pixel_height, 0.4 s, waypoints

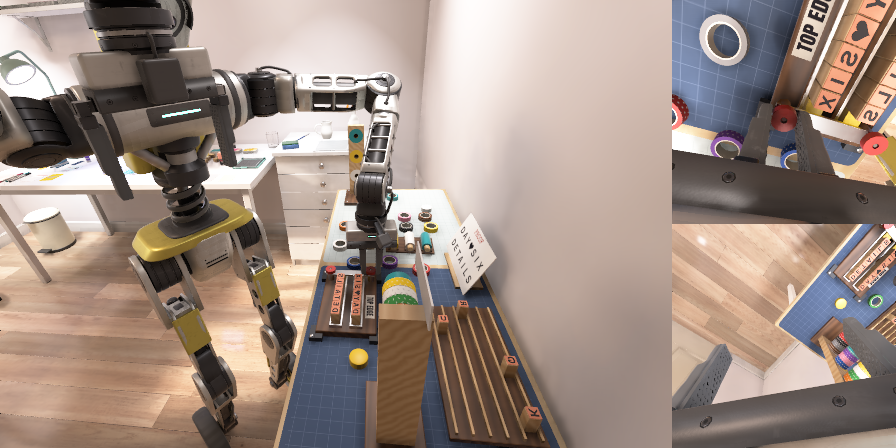R -186 116 336, 0 100 0, 70 0 71, 110. L 58 470 582, 0 100 0, -100 0 2, 24. Base. Camera 526, -3 51 86, 100 5 0

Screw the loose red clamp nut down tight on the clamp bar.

R180169410 L370267057500488500515 B500500500
